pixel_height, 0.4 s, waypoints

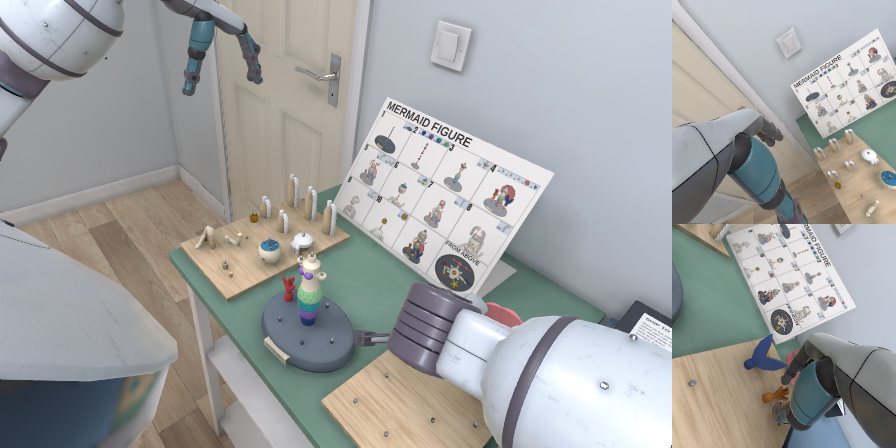R 253 549 392, 41 91 -6, 39 -12 91, 18, tips 21 31 153, 23 85 154, 9 54 93. L -195 280 807, 0 100 0, -74 0 -67, 119, tips 21 14 152, 30 -130 154, 6 -130 154. Camera 609, 5 60 80, 100 -8 0

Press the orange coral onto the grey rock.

R465366045500500500501t500500500i500500500m500500500 L223079330
